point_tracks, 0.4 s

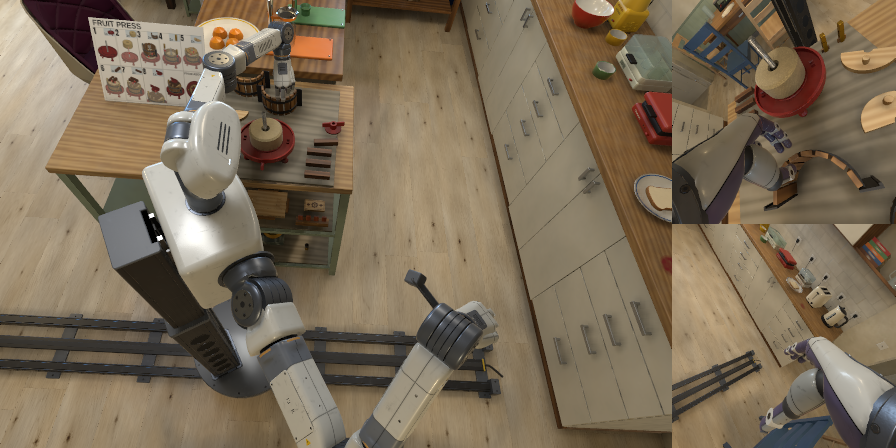R 230 208 758, -8 51 86, 87 -38 31, 96, tips 15 -12 123, 21 106 124, 4 106 125, -13 107 122, -28 104 102. L -218 -508 1507, -11 34 94, -12 -94 32, 24, tips 15 -27 124, 24 -66 125, 6 -67 125, -10 -40 66, -22 -39 60. Base. Camera 2023, 8 -51 -86
0: (476.5, 309.3, 0.655)
1: (428.9, 343.0, 0.740)
2: (475.1, 315.5, 0.776)
3: (0.015, -0.012, 0.123)
4: (0.021, 0.106, 0.124)
5: (0.004, 0.106, 0.125)
6: (-0.013, 0.107, 0.122)
7: (-0.028, 0.104, 0.102)
10: (278.2, 70.8, 1.395)
11: (278.7, 87.8, 1.514)
12: (279.5, 97.2, 1.500)
13: (0.015, -0.027, 0.124)
14: (0.024, -0.066, 0.125)
15: (0.006, -0.067, 0.125)
16: (-0.010, -0.040, 0.066)
17: (-0.022, -0.039, 0.060)
base: (0.000, 0.000, 0.000)

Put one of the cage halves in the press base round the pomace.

0: (476.4, 309.2, 0.656)
1: (428.9, 342.9, 0.741)
2: (475.0, 315.4, 0.776)
10: (278.3, 72.8, 1.402)
11: (278.8, 89.6, 1.522)
12: (279.6, 99.0, 1.507)
15: (0.006, -0.066, 0.124)
16: (-0.010, -0.040, 0.065)
17: (-0.021, -0.039, 0.060)
